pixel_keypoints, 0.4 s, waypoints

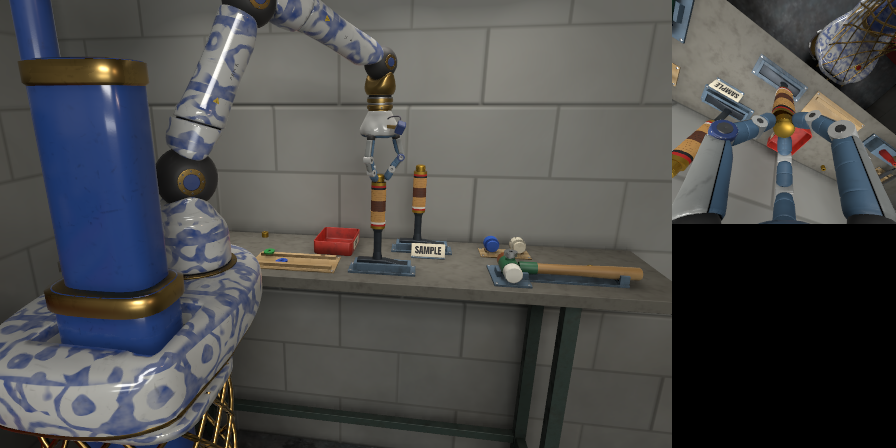R 103 -119 1058, 1 96 28, -100 -1 9, 22, tips 0 -19 146, 17 9 146, -15 10 146. Base. Camera 431, -1 -96 -28

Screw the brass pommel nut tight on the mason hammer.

R542348500545426493538424507t500514493i481490489m518488489 B500500500
